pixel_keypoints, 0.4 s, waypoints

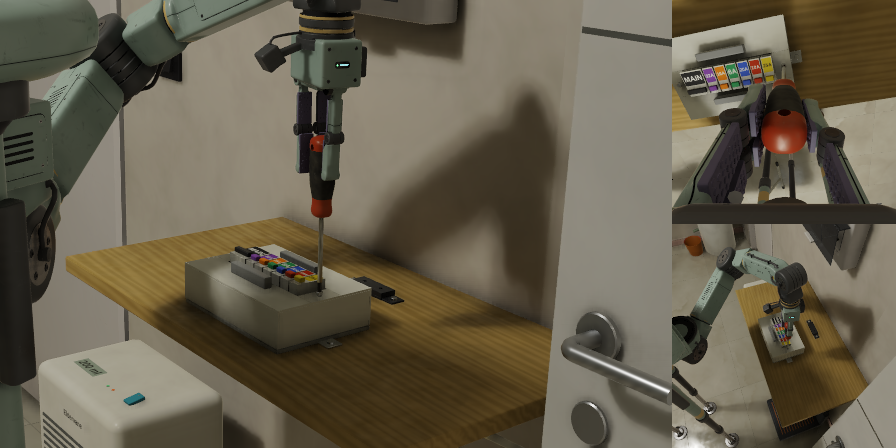R -16 -75 1331, -3 96 29, 46 27 -84, 30. Base. Camera 543, 3 -96 -29

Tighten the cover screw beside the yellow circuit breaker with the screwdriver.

R489259503493404499477413505 B500500500
